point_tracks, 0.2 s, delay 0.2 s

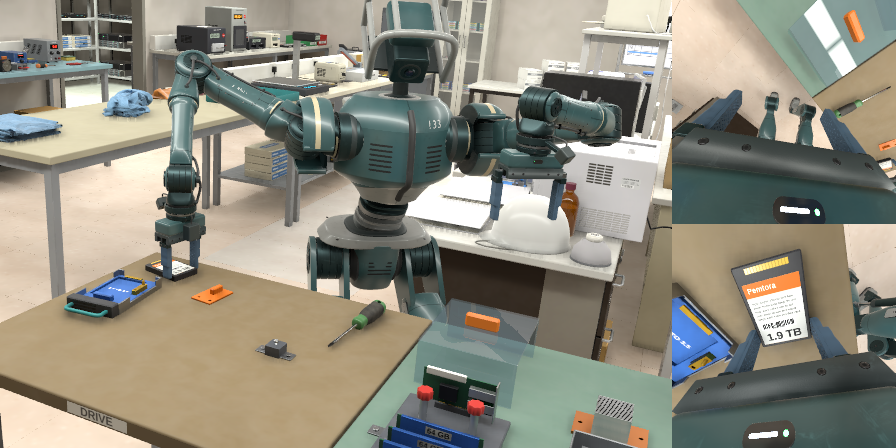R -353 100 1632, -6 95 30, 58 -21 78, 69. L 360 -21 1376, -6 95 31, -98 0 -21, 110. Base. Camera 640, 6 -95 -31
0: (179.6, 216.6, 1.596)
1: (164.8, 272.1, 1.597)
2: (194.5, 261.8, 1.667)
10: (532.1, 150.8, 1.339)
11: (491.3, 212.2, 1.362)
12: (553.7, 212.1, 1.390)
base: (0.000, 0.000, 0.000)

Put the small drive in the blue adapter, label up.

0: (173.8, 201.2, 1.573)
1: (159.3, 256.5, 1.580)
2: (188.7, 248.7, 1.638)
